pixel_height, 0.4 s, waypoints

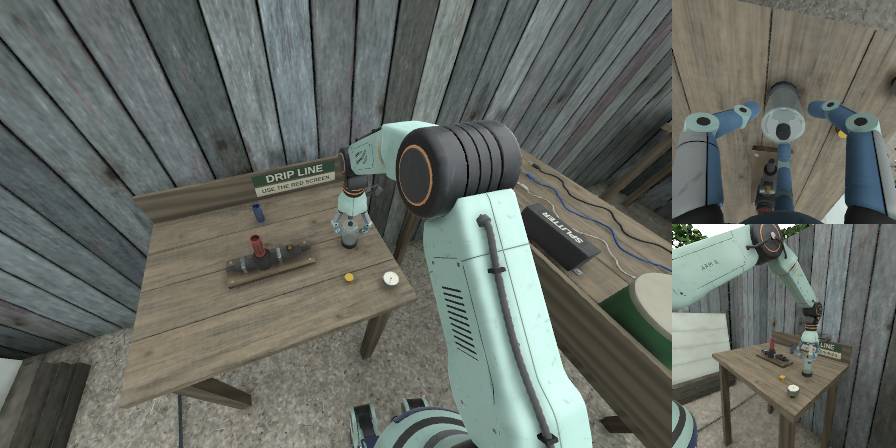R 48 603 518, -1 100 0, -3 0 -100, 62, tips 0 -39 146, 34 20 147, -34 20 147. Base. Camera 700, 0 76 66, 100 0 0

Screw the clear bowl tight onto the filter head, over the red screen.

R349227084500500500484t500509500i493496500m508495500 B500500500
